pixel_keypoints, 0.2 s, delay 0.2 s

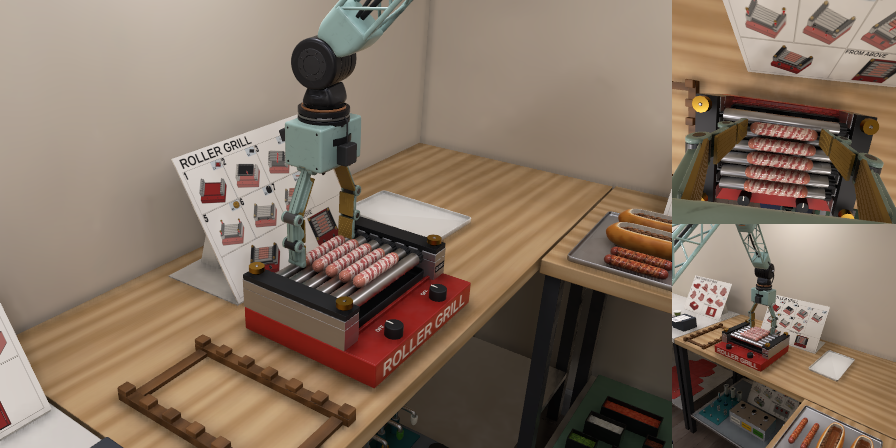R -24 36 1256, -1 91 42, 60 -33 73, 136. Base. Camera 688, 1 -91 -42

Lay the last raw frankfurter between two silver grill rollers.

R487425494
